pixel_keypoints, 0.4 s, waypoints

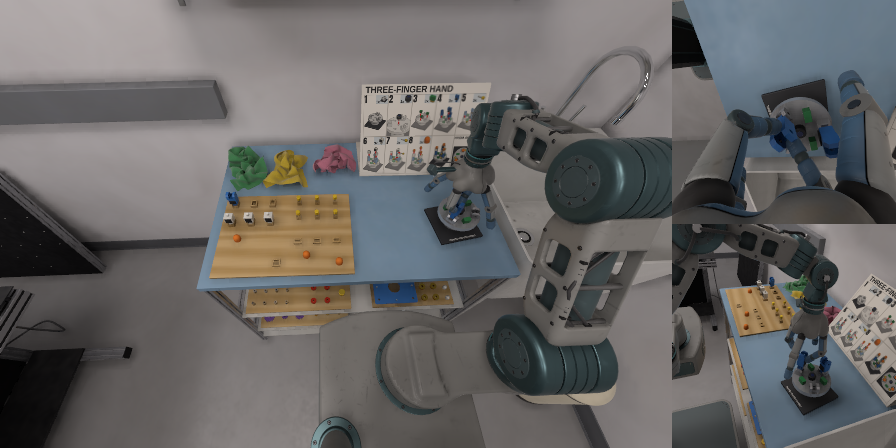R 344 -54 753, 8 60 80, 74 -57 36, 15, tips 0 -17 155, 98 0 156, 0 17 156, -99 0 155. Base. Head -2 57. Camera 732, 0 -55 -83

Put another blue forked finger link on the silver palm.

R638432497618477508622471501t500522486i500500500m500464473r500500500 B500500500 E499499
